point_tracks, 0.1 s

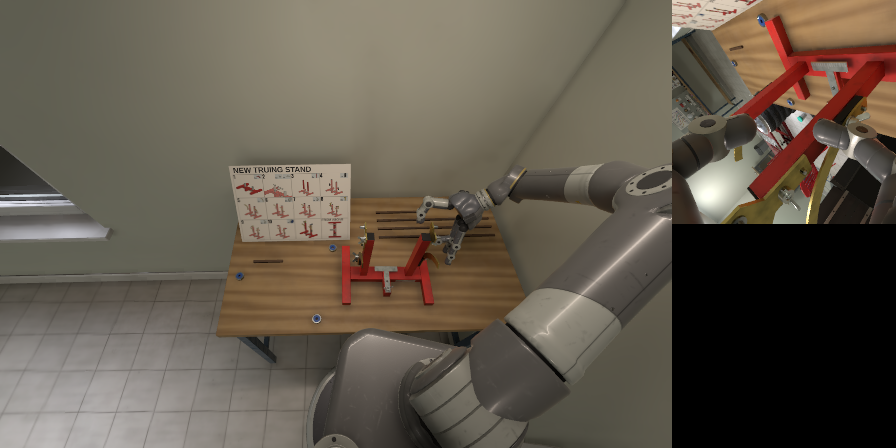R 275 16 900, -77 45 46, 61 73 30, 46, tips 0 -35 159, 30 125 157, 0 35 161, -30 125 157. Base. Camera 981, 0 -55 -83
0: (460.2, 210.4, 0.845)
1: (417.5, 220.4, 0.890)
2: (428.4, 235.9, 0.910)
3: (0.000, -0.035, 0.159)
4: (0.030, 0.125, 0.157)
5: (0.000, 0.035, 0.161)
6: (-0.030, 0.125, 0.157)
base: (0.000, 0.000, 0.000)

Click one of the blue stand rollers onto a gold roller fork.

0: (435.0, 202.2, 0.870)
1: (398.5, 217.9, 0.936)
2: (413.7, 229.5, 0.953)
3: (0.000, -0.037, 0.160)
4: (0.030, 0.125, 0.156)
5: (0.000, 0.033, 0.160)
6: (-0.030, 0.124, 0.157)
